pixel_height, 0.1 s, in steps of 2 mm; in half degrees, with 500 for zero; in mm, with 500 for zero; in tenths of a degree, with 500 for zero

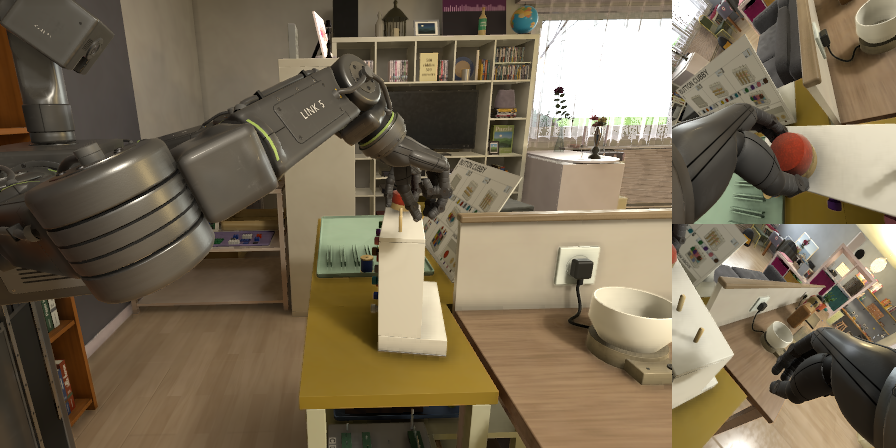R 122 139 545, 14 99 4, 96 -14 26, 6, tips 12 30 105, 20 48 105, 5 48 105, -8 34 56, -17 33 50. L 133 182 804, -11 99 -8, -86 -13 -50, 40, tips 14 -7 104, 20 -60 105, 6 -58 104, -8 -36 47, -18 -35 43. Base. Camera 1200, -1 27 96, 100 2 0

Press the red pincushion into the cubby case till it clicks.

R422211531500500500499t500501499i499499500m500500500r500500499l500500500 L400203507500500500485t500484499i499510498m500504500r500500500l500501500 B500500500
